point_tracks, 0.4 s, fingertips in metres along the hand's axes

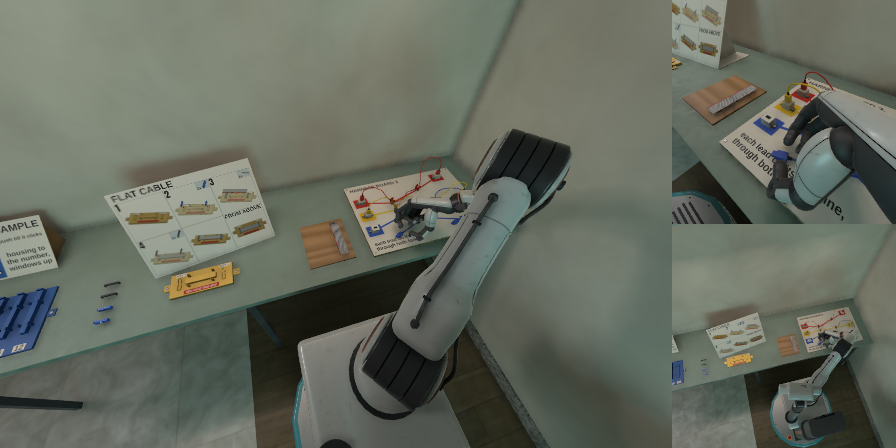R 254 31 915, -43 79 45, -63 -61 48, 15, tips 25 41 155, 25 92 156, 9 62 105, -14 57 94, -30 56 84. Base. Camera 1580, 0 -62 -79
0: (422.6, 204.8, 0.861)
1: (407.3, 234.3, 0.906)
2: (400.1, 228.3, 0.923)
3 thumb: (0.025, 0.041, 0.155)
4 index: (0.025, 0.092, 0.156)
5 middle: (0.009, 0.062, 0.105)
6 ring: (-0.014, 0.057, 0.094)
7 little: (-0.030, 0.056, 0.084)
base: (0.000, 0.000, 0.000)

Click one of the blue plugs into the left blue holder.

0: (417.1, 209.5, 0.890)
1: (402.1, 237.7, 0.936)
2: (395.4, 231.8, 0.953)
3 thumb: (0.024, 0.040, 0.155)
4 index: (0.024, 0.091, 0.157)
